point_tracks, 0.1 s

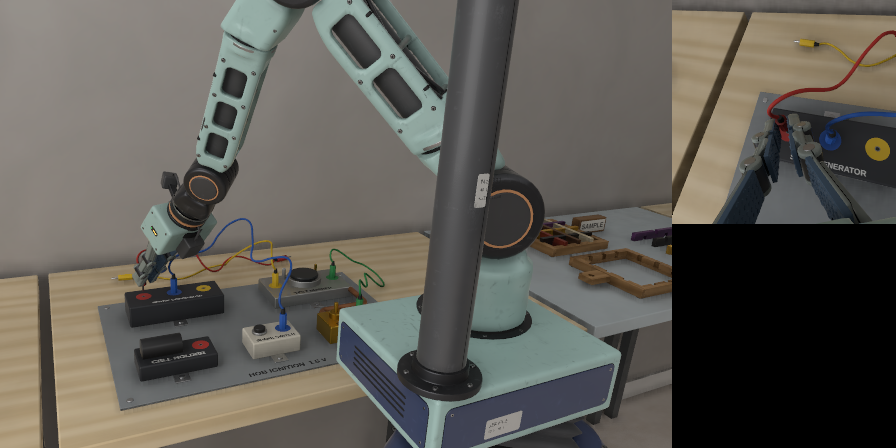R -336 88 1040, -54 57 62, 62 -22 75, 11. Base. Camera 524, 6 -95 -31
0: (171.1, 234.6, 0.966)
1: (138.6, 274.9, 1.028)
2: (153.7, 270.0, 1.051)
base: (0.000, 0.000, 0.000)

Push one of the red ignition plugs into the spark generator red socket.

0: (171.2, 239.5, 0.969)
1: (141.6, 278.5, 1.035)
2: (151.3, 275.2, 1.050)
